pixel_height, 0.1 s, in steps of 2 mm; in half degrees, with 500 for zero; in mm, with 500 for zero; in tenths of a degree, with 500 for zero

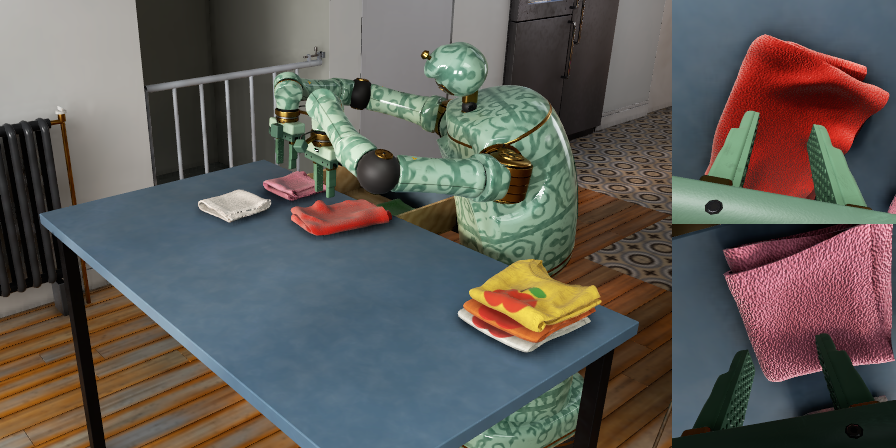R -139 674 2001, -5 100 -4, 64 0 -77, 50. L -25 649 1716, -1 100 1, -57 -1 82, 40. Base. Camera 1553, 0 40 92, 100 0 0

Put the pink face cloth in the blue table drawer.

R285162438 L324188452 B500500500
